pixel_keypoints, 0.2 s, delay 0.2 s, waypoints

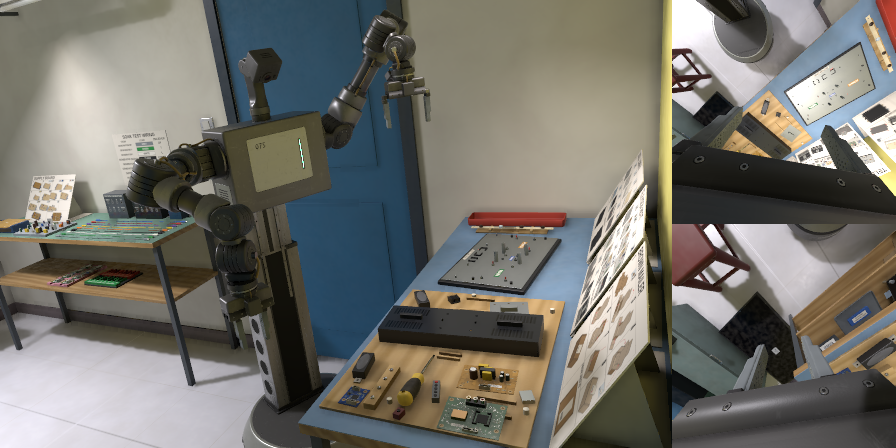R -190 268 1283, 15 94 30, 82 -29 49, 48. L 216 -308 1638, 15 94 30, 98 -19 11, 110. Base. Camera 738, -15 -94 -30

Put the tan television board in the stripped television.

R410600499407678499432661499 L567284500593339500551350500 B573500501
